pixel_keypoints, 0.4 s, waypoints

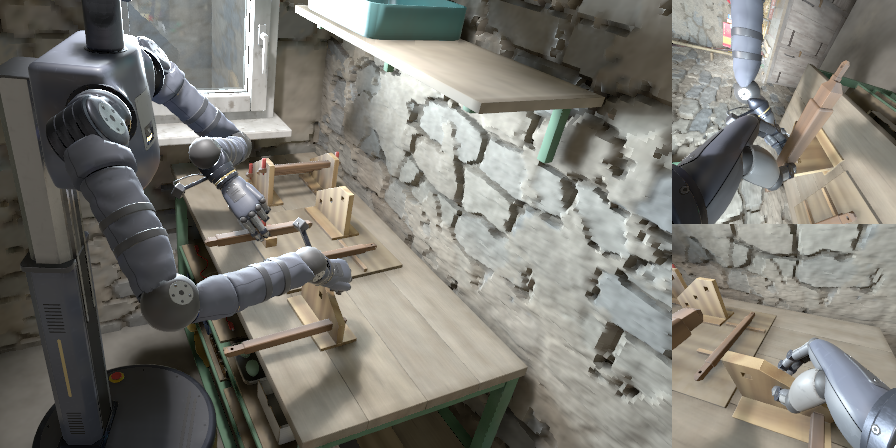R -29 140 1303, -32 43 84, 90 -14 42, 13, tips 16 31 124, 24 59 126, 6 60 125, -10 43 56, -22 42 51. L -181 18 1265, 41 63 66, -47 -47 74, 17, tips 16 -30 124, 24 -62 125, 6 -63 125, -10 -43 56, -22 -42 51. Base. Camera 907, 12 -85 -51

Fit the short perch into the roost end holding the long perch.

R503558501483586503490584499t502514496i498490496m500495497r500500500l501499500 L382556459409598457413606465t502487496i499507497m500505498r500500500l501501500 B500500500
